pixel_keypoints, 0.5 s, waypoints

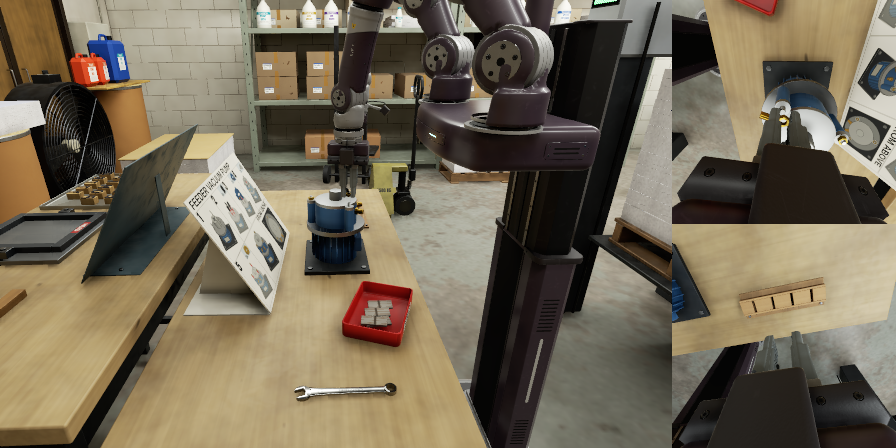R 68 -241 1314, 0 92 40, -3 -40 92, 20. L 31 -81 987, 1 92 39, -99 -4 13, 12. Base. Camera 534, -1 -92 -40

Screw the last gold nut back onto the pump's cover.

R520334499520392500519388500 L512383502508455502516454503 B500500500
